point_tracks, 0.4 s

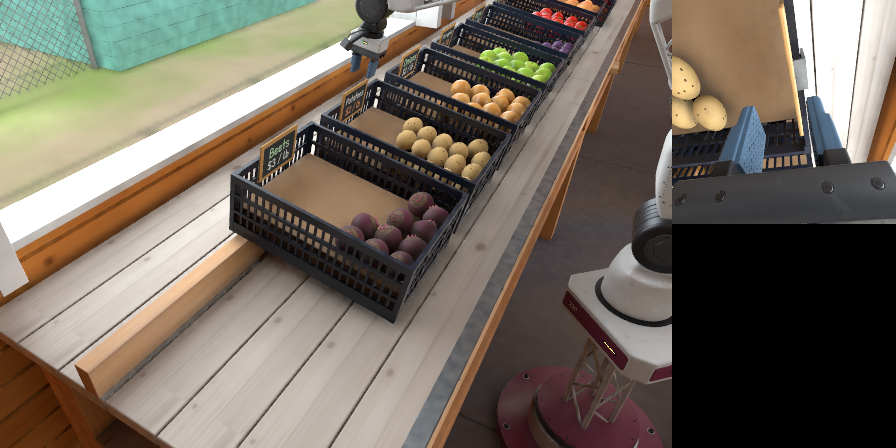R 78 -442 1446, -16 74 65, -84 -45 30, 40. Camera 824, 0 -81 -58
0: (370.9, 27.0, 1.368)
1: (371.4, 72.4, 1.437)
2: (353.3, 64.9, 1.455)

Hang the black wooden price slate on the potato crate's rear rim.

0: (385.5, 8.9, 1.322)
1: (393.8, 60.1, 1.383)
2: (358.2, 46.0, 1.417)
